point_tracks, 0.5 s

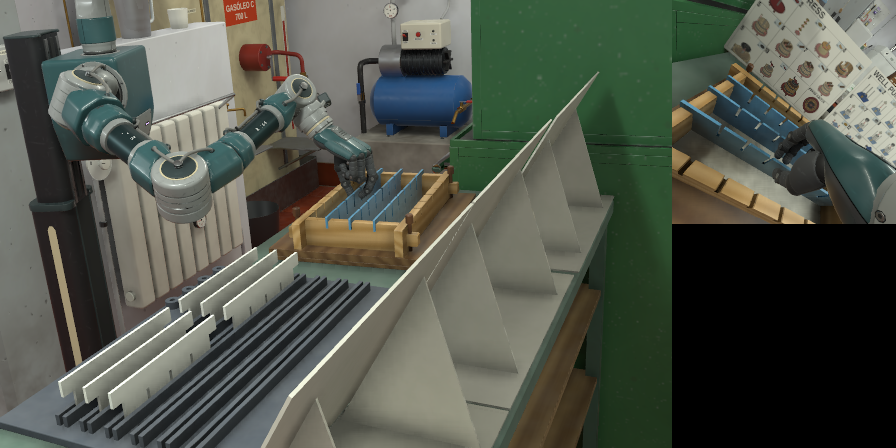R 42 -67 1577, 12 94 31, 92 2 -40, 12, tips 15 34 125, 24 60 126, 6 60 125, -10 40 65, -21 39 59. Base. Camera 551, -7 -94 -34
0: (349.3, 130.7, 1.540)
1: (348.6, 189.5, 1.584)
2: (363.3, 189.5, 1.571)
3: (0.015, 0.034, 0.125)
4: (0.024, 0.060, 0.126)
5: (0.006, 0.060, 0.125)
6: (-0.010, 0.040, 0.065)
7: (-0.021, 0.039, 0.059)
base: (0.000, 0.000, 0.000)

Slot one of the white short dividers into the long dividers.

0: (326.8, 113.3, 1.468)
1: (326.4, 175.2, 1.512)
2: (341.7, 175.3, 1.499)
6: (-0.010, 0.040, 0.066)
